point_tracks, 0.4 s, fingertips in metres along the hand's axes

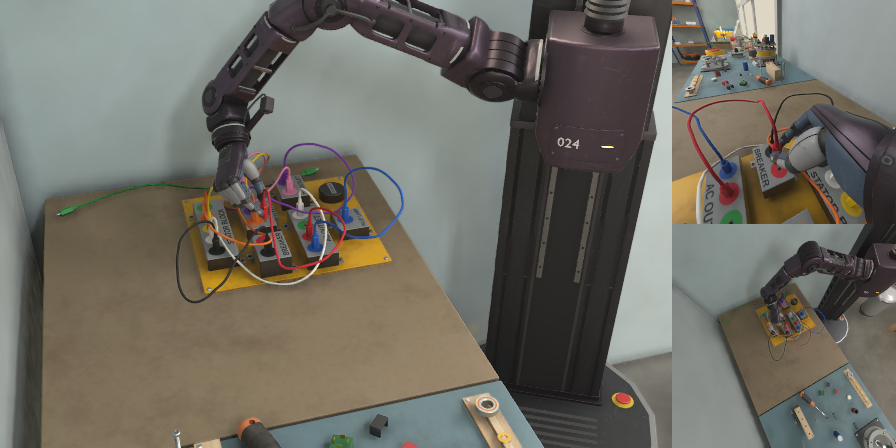R -124 -27 1380, 57 80 19, -44 49 -75, 2, tips 13 29 104, 14 48 105, 5 38 53, -9 36 47, -18 35 42. Base. Camera 829, -1 -84 -55
0: (216.7, 147.1, 1.358)
1: (263.3, 203.6, 1.388)
2: (256.6, 209.8, 1.372)
3 thumb: (0.013, 0.029, 0.104)
4 index: (0.014, 0.048, 0.105)
5 middle: (0.005, 0.038, 0.053)
6 ring: (-0.009, 0.036, 0.047)
7 little: (-0.018, 0.035, 0.042)
base: (0.000, 0.000, 0.000)

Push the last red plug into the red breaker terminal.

0: (215.7, 159.1, 1.364)
1: (261.7, 214.9, 1.397)
2: (255.7, 221.0, 1.382)
3 thumb: (0.015, 0.039, 0.101)
4 index: (0.015, 0.038, 0.102)
